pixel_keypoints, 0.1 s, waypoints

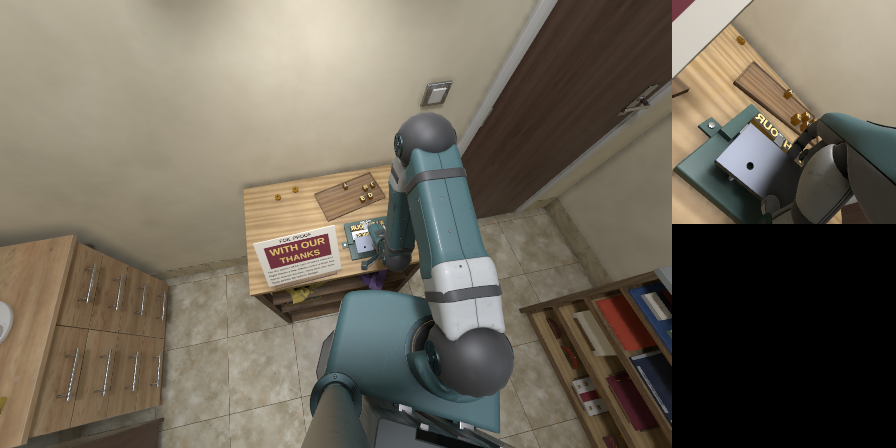R 135 63 972, 4 35 94, -20 -92 35, 32, tips 16 14 112, 16 77 110, 6 45 62. Base. Head 14 63. Camera 950, 0 -45 -89

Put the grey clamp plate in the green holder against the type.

R540510508537533510535519505t501514497i501490498m500500500 B500500500 E499500
